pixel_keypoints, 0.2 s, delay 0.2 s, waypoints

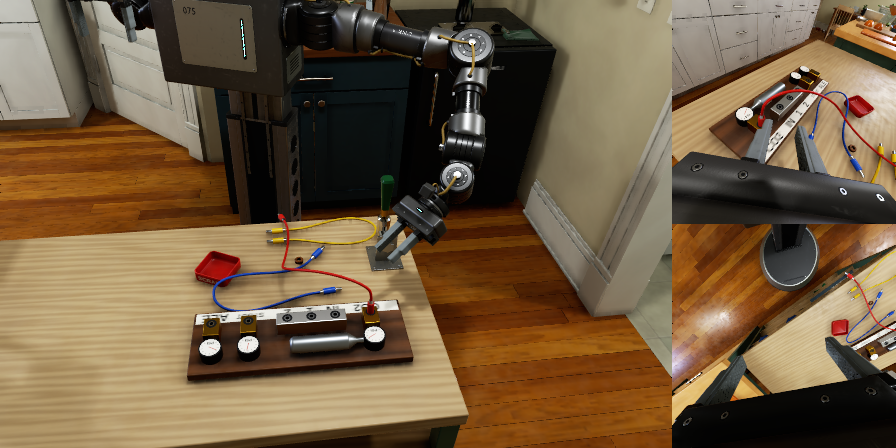R -500 -418 1129, -1 78 62, 96 18 -20, 110. L 108 57 1084, -72 69 -9, -57 -51 64, 32. Camera 879, 1 -78 -62

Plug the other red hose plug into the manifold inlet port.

R257134499247210499298219499 L551415480507448540506470535
